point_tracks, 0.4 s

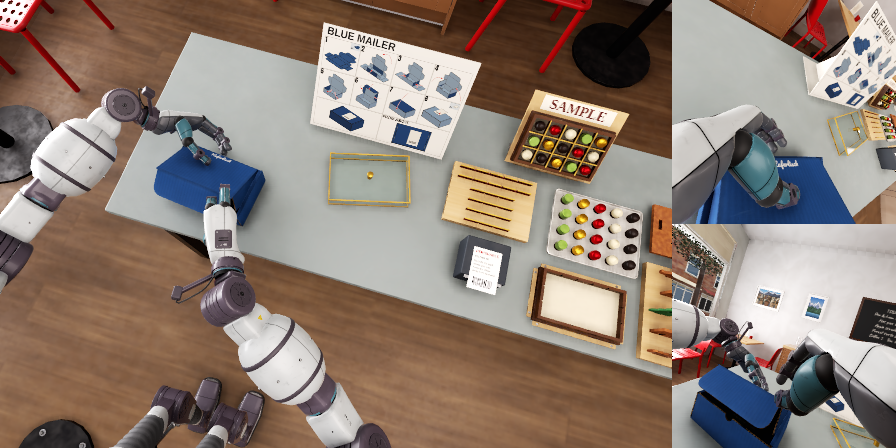R -282 -32 967, -27 -35 89, 12 -94 -33, 20, tips 21 42 153, 30 72 155, 6 93 154. L -336 -199 1139, 65 74 18, -36 50 -79, 69, tips 21 -14 153, 30 -103 155, 6 -103 154. Base. Camera 1936, 2 -29 -96
0: (216.5, 227.8, 0.860)
1: (215.5, 217.3, 0.974)
2: (215.9, 201.4, 0.960)
3: (0.021, 0.042, 0.153)
4: (0.030, 0.072, 0.155)
5: (0.006, 0.093, 0.154)
10: (183.4, 117.6, 1.117)
11: (204.5, 157.4, 1.104)
12: (223.3, 145.8, 1.174)
13: (0.021, -0.014, 0.153)
14: (0.030, -0.103, 0.155)
15: (0.006, -0.103, 0.154)
base: (0.000, 0.000, 0.000)

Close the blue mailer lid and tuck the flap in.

0: (172.3, 231.5, 0.887)
1: (190.4, 212.9, 1.000)
2: (190.5, 201.8, 0.986)
3: (0.021, 0.048, 0.153)
4: (0.030, 0.065, 0.155)
5: (0.006, 0.092, 0.154)
10: (183.3, 117.7, 1.118)
11: (204.4, 157.7, 1.104)
12: (223.4, 145.8, 1.175)
13: (0.018, -0.013, 0.153)
14: (0.030, -0.103, 0.154)
15: (0.005, -0.103, 0.154)
